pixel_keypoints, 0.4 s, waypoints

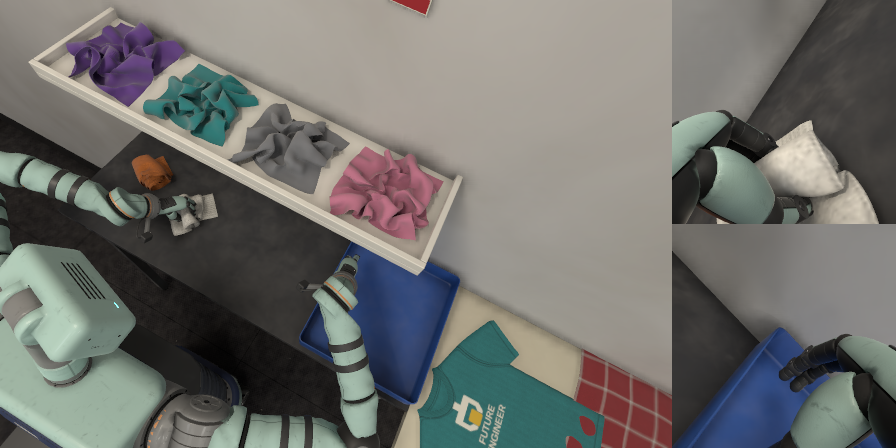R 18 132 917, -8 38 92, 47 -80 37, 68, tips 12 -1 105, 18 79 105, 3 79 105. L -427 -23 1030, 0 37 93, -78 58 -23, 12, tips 12 -26 104, 18 -50 105, 4 -51 105. Base. Camera 1776, 12 -45 -89

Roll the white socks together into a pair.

R511556500t500500500i500500500m500500500 L335460503347492502357482503t501501500i499497500m500497500 B500500500
